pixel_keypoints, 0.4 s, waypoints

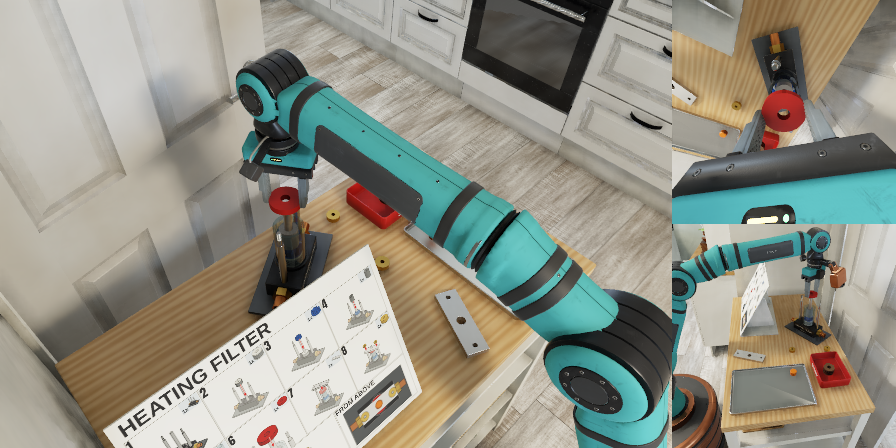R -87 -46 937, 0 66 75, -98 -14 13, 53. Camera 893, 0 -66 -75

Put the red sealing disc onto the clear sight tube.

R443383507466467507431459506
